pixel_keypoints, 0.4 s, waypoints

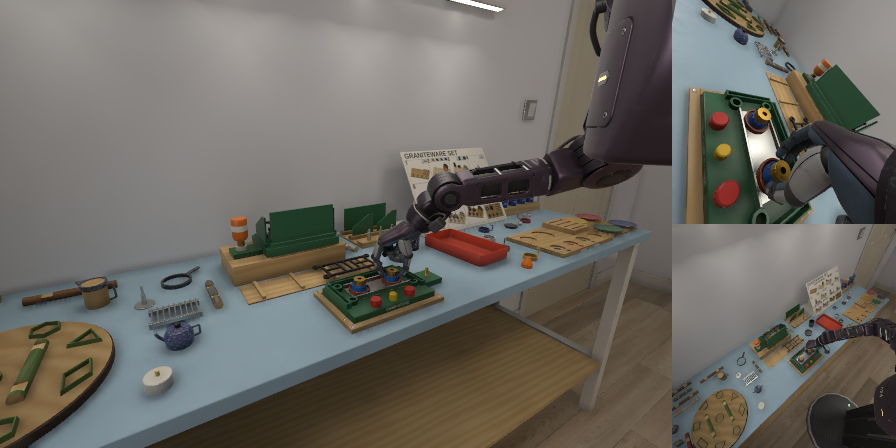R 121 101 701, 2 96 29, -93 -9 35, 30, tips 12 18 104, 20 61 105, 5 61 106, -8 34 55, -18 33 49. Base. Camera 355, -1 -96 -29

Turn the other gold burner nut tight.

R558487505566563531543569478t500500501i500500500m500501500r500500501l500500501
